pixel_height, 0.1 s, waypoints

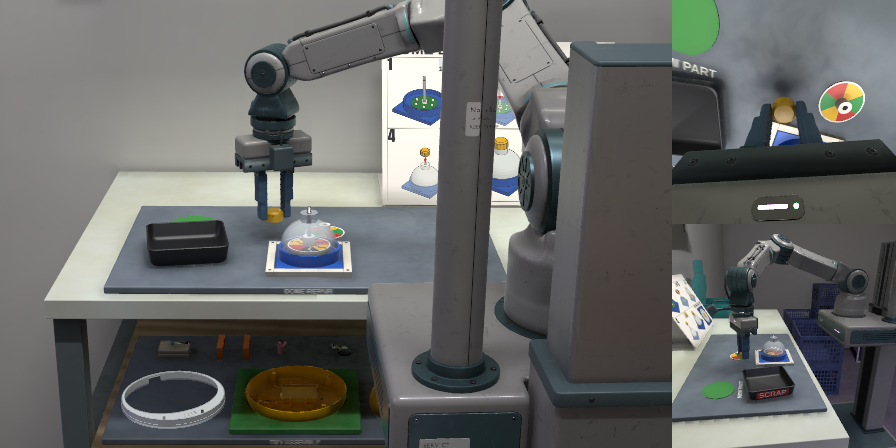R -92 569 1664, 0 100 0, 92 0 40, 27. Base. Camera 627, 0 33 94, 100 -1 0

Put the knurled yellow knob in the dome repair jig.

R273222036500517500473 B500500499
